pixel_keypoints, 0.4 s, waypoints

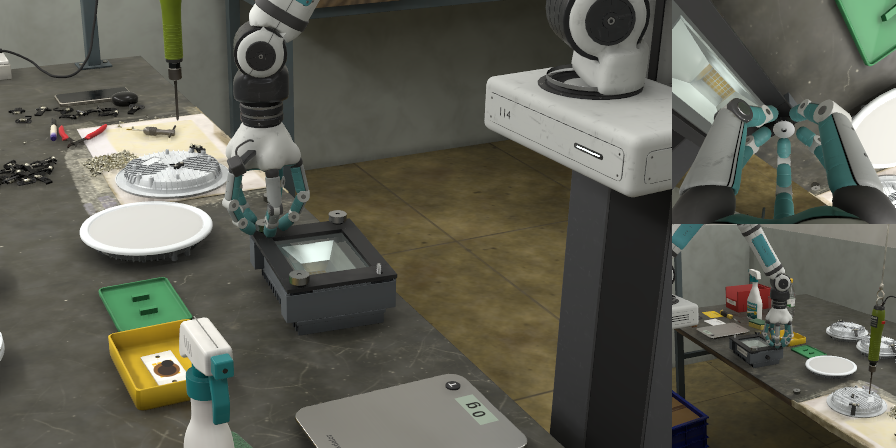R -102 -5 1610, 0 92 39, -32 -37 87, 34, tips 0 -25 146, 24 -8 146, 14 20 146, -15 20 146, -24 -8 146. Camera 716, 0 -92 -39

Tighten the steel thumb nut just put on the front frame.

R426376500446498509411489492t500500500i501500500m500500500r500500500l500500500
